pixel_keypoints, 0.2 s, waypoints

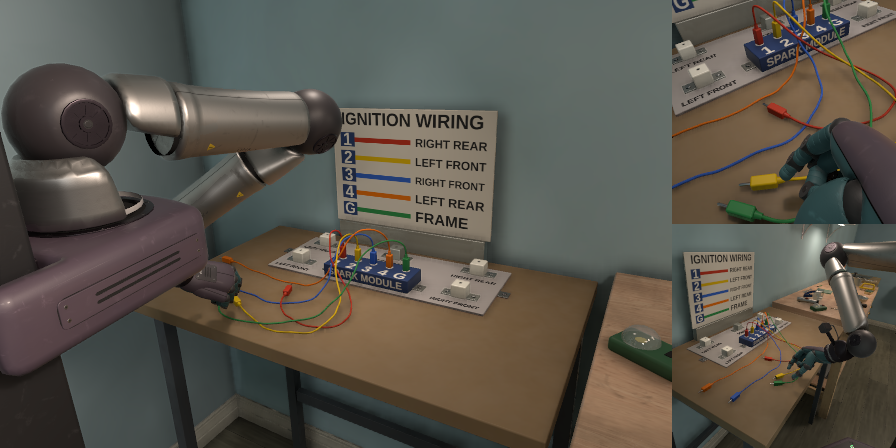R -238 137 1018, -13 51 85, 99 -2 16, 26, tips 15 18 124, 15 76 125, 7 43 74, -10 40 66, -21 39 59. Base. Camera 503, -5 -94 -33

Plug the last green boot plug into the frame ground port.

R374570508368604511394601511t500499500i499500500m500500499r500501498l500500500 B500500500
